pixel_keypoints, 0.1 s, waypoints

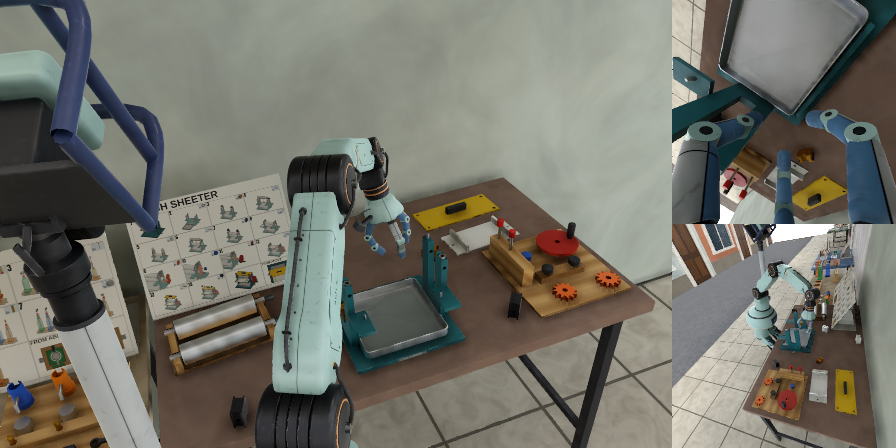R 148 56 1330, 33 84 42, -27 -34 90, 57, tips 0 -36 146, 32 19 146, -32 18 146. Base. Camera 978, -10 -82 -57

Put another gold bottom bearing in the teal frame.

R544470500564541500553524500t500499500i500500500m499501500 B544472499
